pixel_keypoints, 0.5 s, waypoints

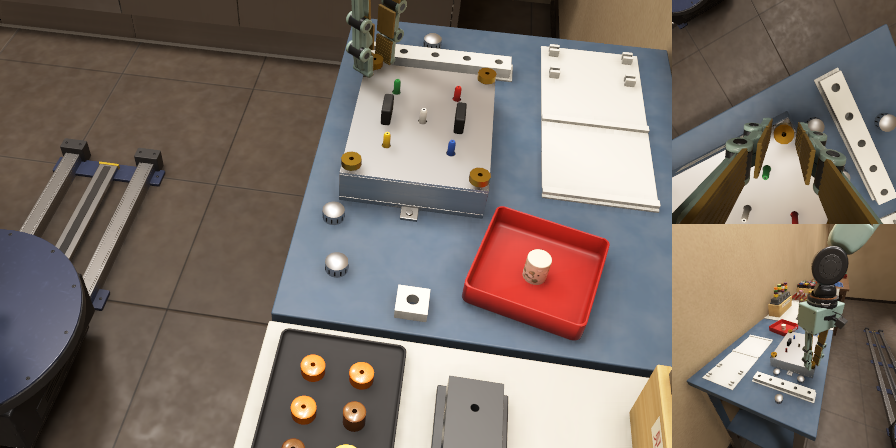R 59 -259 1182, -1 67 74, 72 -52 47, 35. Camera 782, 1 -67 -74

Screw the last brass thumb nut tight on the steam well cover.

R541142500538260495537228505
